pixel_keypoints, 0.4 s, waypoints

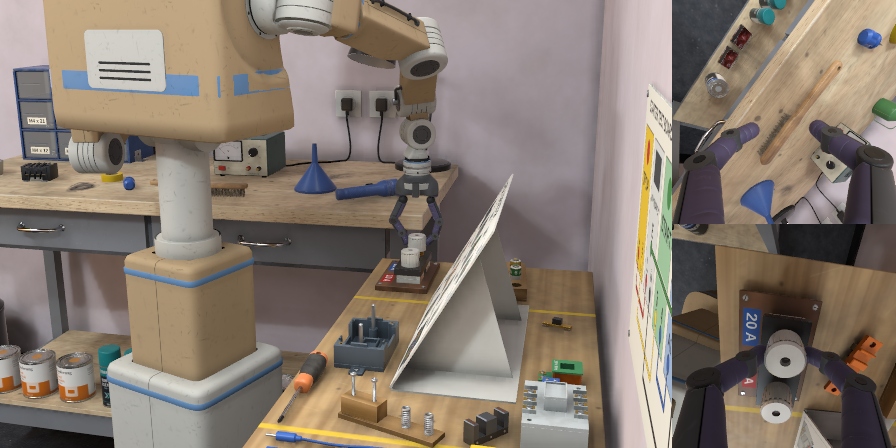R 177 33 1811, 2 97 26, 98 3 -17, 31, tips 0 -23 145, 0 25 146. L -392 -160 2031, 0 65 76, -48 -67 57, 49, tips 0 33 146, 0 -32 147. Base. Camera 578, -2 -97 -26

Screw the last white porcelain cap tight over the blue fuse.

R579443500573520504585524495t500530486i500455475 L334348500336388501347416499t500500500i500500500 B500500501
